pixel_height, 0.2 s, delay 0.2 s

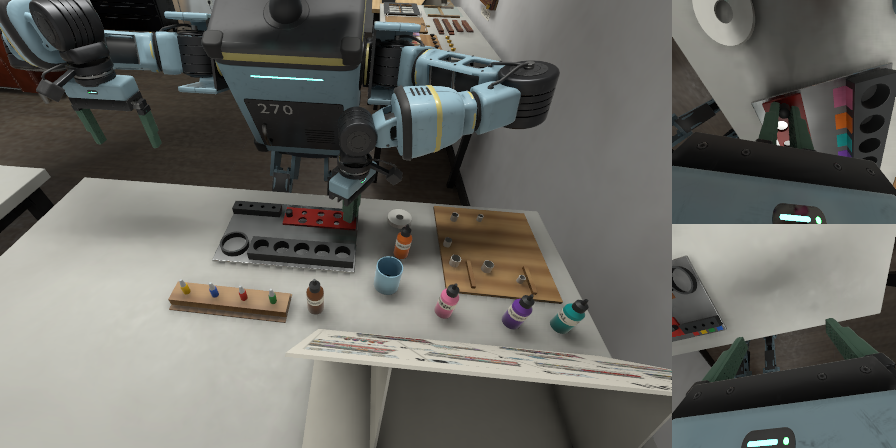R -423 354 589, 0 100 0, -100 0 10, 110. L 43 509 536, 0 100 -1, -58 -1 -82, 15. Base. Camera 543, 1 71 70, 100 -2 0

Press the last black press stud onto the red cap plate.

R126138189 L350216026500500500485
